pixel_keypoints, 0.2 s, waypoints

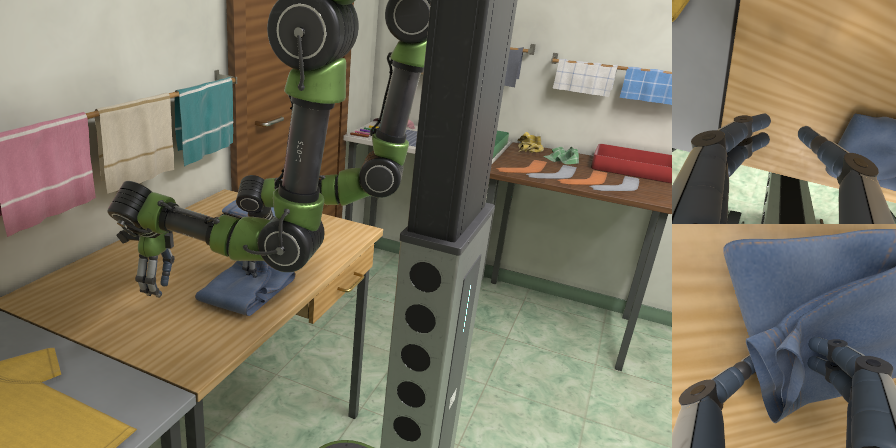R -215 124 1674, -13 96 25, -45 17 -88, 47, tips 0 -30 144, 12 35 146, -12 33 146. L -401 138 1354, -4 91 41, 25 -38 89, 30, tips 0 24 146, 12 -23 147, -12 -23 146. Base. Camera 1631, 5 -91 -41

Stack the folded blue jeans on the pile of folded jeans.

R427504500424564487420568510t500524492i500476495m500478495 L319518500330581502316598498t500500500i500500500m500500501 B500500500
